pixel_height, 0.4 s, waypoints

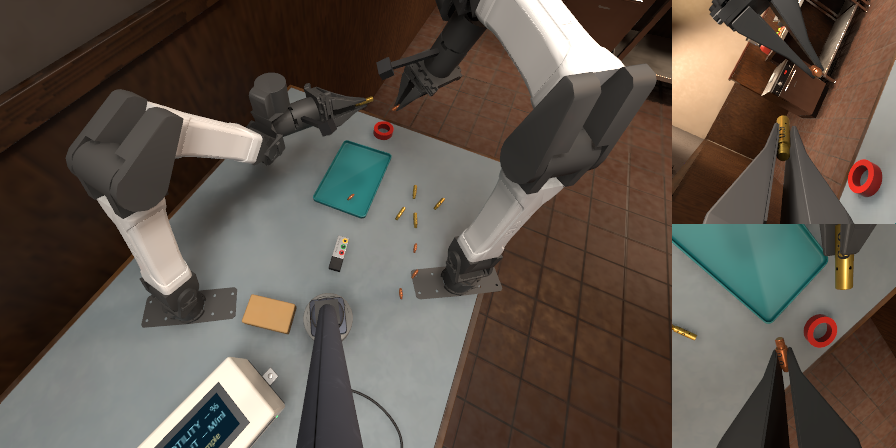R 135 401 500, -22 95 22, -54 -31 79, 6. L 52 397 498, 89 0 46, 15 94 -30, 9. Camera 626, 0 88 47, 100 0 0

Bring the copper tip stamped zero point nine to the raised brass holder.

R389096228500509503494 L362103232501501500491
